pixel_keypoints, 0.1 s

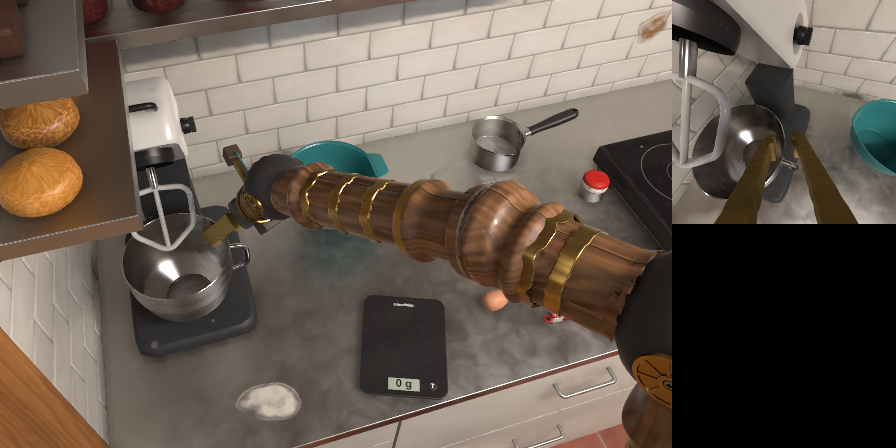R -213 7 1124, -41 19 89, 71 -55 44, 30. Camera 1098, 1 -62 -79

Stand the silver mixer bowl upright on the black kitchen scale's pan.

R401489522375518520395497519
